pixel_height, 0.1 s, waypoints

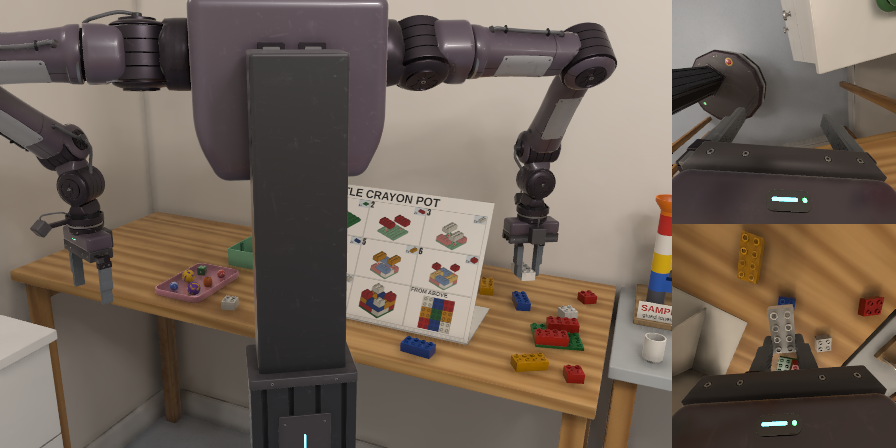R 435 566 1403, 0 100 0, 99 0 14, 30. L -473 529 1203, 0 100 0, -70 0 71, 110. Base. Camera 663, 0 31 95, 100 -1 0

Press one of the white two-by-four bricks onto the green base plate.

R529274096500506500490 L091287134500501500500 B500499500
